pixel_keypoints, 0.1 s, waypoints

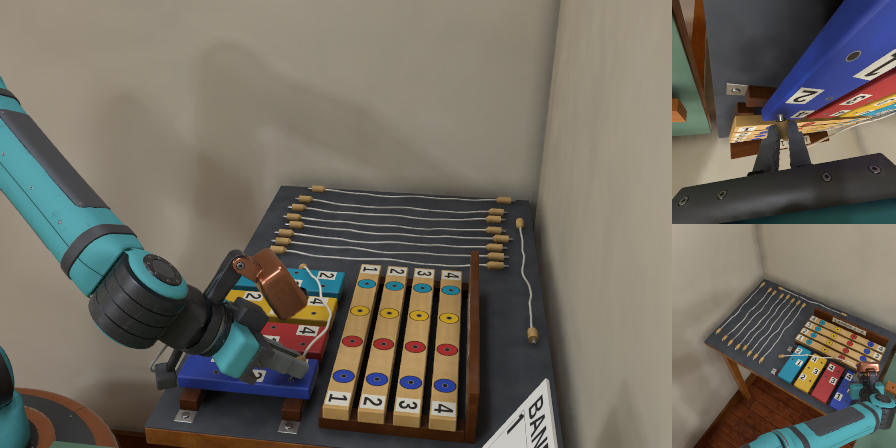R -52 172 989, 71 41 58, -43 -39 81, 13. Base. Camera 642, 0 -90 -43

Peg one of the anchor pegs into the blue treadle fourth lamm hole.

R375662498455716504449703494 B500500500
